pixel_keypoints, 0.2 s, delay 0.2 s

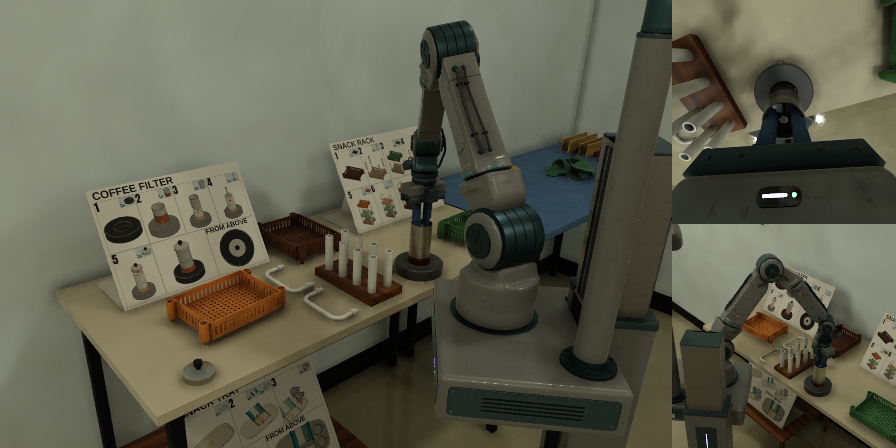R 228 3 1523, -1 93 37, 89 -17 43, 19. Base. Camera 1494, 1 -92 -38

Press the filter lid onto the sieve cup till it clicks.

R585418488576485488588482489 B500500500
